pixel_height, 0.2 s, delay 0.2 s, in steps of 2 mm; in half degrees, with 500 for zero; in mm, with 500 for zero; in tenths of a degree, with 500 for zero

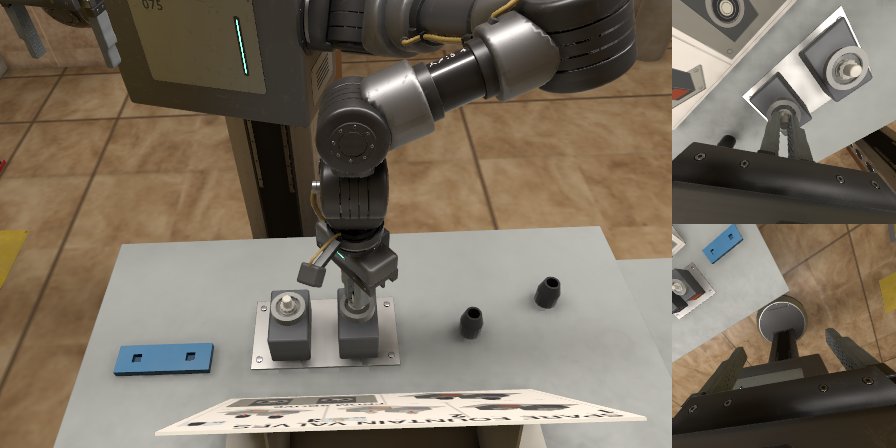R -372 362 667, 0 100 0, -96 0 28, 110. L 4 622 441, 0 100 0, -62 0 79, 12. Base. Camera 1581, -3 73 68, 100 4 0

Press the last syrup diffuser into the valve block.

R072051610 L356301469500500500488 B500500500
